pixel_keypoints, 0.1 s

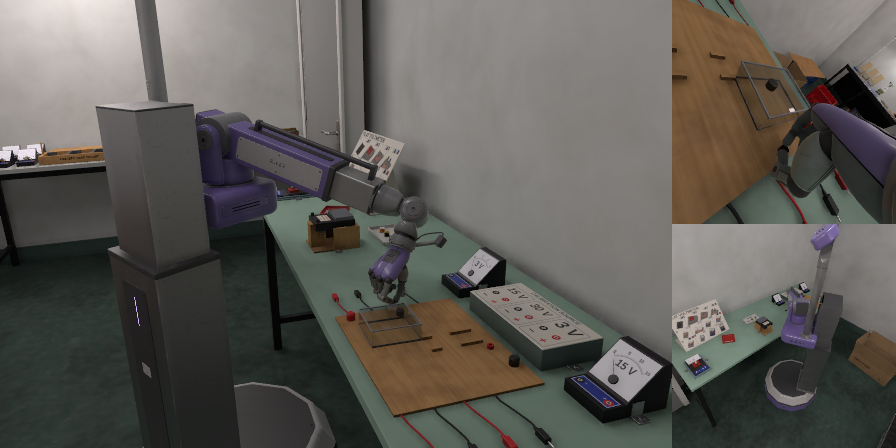R 135 193 1286, 4 95 31, -68 25 -69, 0, tips 18 36 105, 19 58 104, 7 32 78, -8 29 70, -16 31 61. Base. Camera 606, -4 -95 -31

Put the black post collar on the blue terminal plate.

R555544498557611498552615498t500504497i501495497m500499497r500499497l500500499 B500500500
